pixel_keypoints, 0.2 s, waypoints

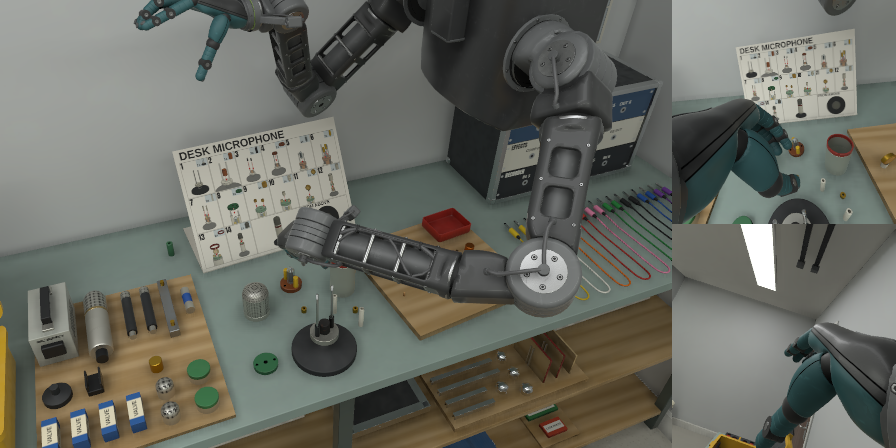R -258 -280 959, -58 81 -12, -57 -51 -64, 96, tips 15 -12 123, 21 106 124, 4 106 125, -13 107 122. L -40 65 1176, 29 55 78, 66 48 -58, 34, tips 15 -22 124, 24 -71 125, 6 -72 125, -10 -40 66. Base. Camera 1009, 2 -78 -62

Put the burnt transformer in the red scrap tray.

R384155500t500500500 L460517472495574474475550477t500501500i500498500m500501500r500500500 B500500500
